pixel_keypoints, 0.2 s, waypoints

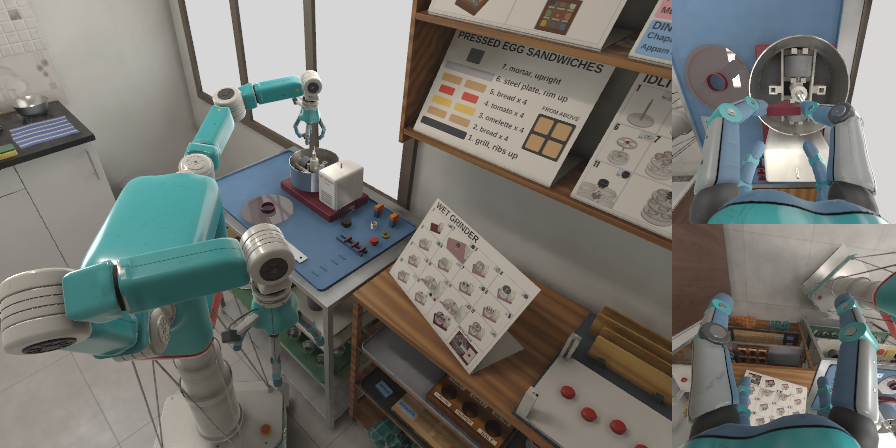R -101 210 760, 0 78 63, -7 -63 78, 126, tips 0 -73 123, 72 0 123, 0 72 123, -72 0 123. L -104 -336 1640, -9 71 69, 7 -69 72, 61, tips 0 31 123, 31 0 123, 0 -43 123, -42 0 123. Base. Camera 1035, 0 -78 -63

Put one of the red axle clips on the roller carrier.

R436608500i500500500r500500500 L470330536470363531468378538t500498500i497500499m500500500r500500500 B500500500
